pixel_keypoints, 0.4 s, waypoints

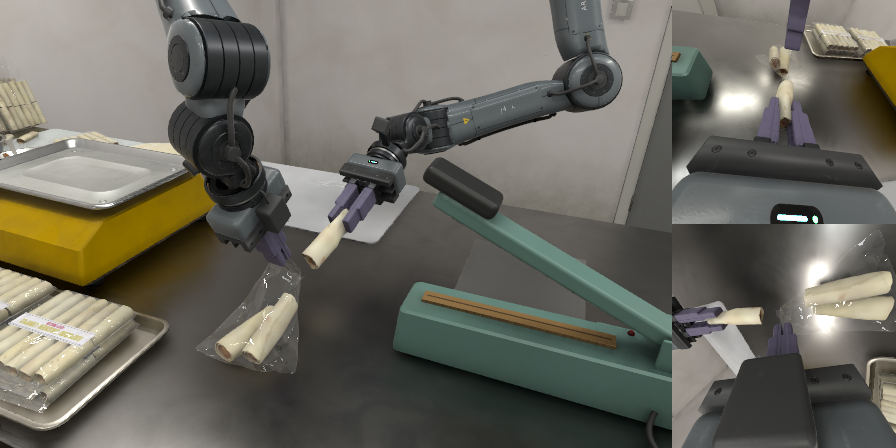R -80 39 687, 24 62 74, -48 74 -47, 2. L 11 -7 801, -52 72 -46, -82 -26 52, 17. Base. Camera 433, 1 -90 -43

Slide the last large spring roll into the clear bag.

R407453500443535498437549501 L545421503499484490516491493 B500500500
